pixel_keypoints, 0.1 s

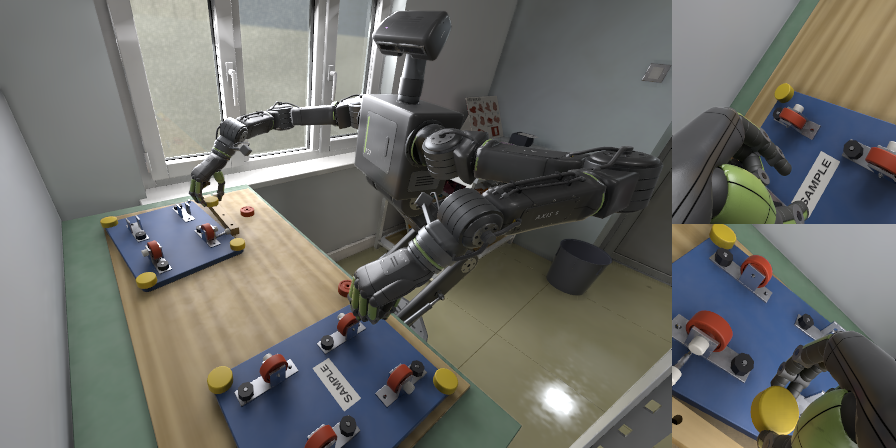R -391 -77 949, -8 85 52, -72 31 -62, 34, tips 16 22 124, 24 71 125, 6 71 125, -10 43 56, -22 42 51. L 60 150 511, -8 85 52, 99 0 16, 14, tips 15 -26 124, 15 -67 125, 6 -44 74, -9 -40 66, -21 -39 59. Base. Camera 565, 8 -85 -52

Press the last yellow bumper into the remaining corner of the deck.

R360399530371452522359455535t503531490i498484496m500484494r500500500l500500500 L546547500545631501524632499t500500500i500500500m500500500r500500500l500500501 B500500500
